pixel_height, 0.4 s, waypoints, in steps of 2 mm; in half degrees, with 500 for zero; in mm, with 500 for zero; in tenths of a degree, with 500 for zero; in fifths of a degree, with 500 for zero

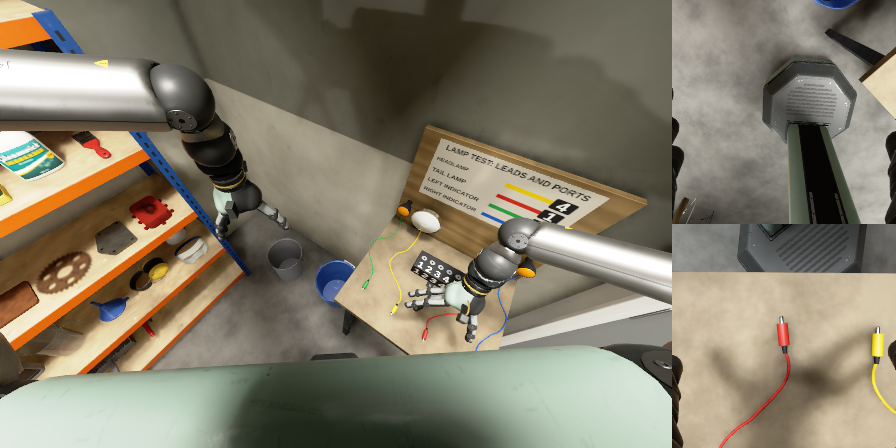R 297 668 143, -24 91 -33, -85 -4 52, 126, tips 0 -76 145, 23 102 129, 0 74 147, -23 102 129. L -200 447 313, 0 100 0, 100 0 5, 126, tips 0 76 145, 23 -74 147, 0 -74 147, -23 -74 147. Base. Head -3 54. Camera 1631, 0 81 58, 100 0 0

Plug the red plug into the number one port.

R442321482500500500500t500500500i500500500m500500500r500500500 L253225592500500500500 B501495516
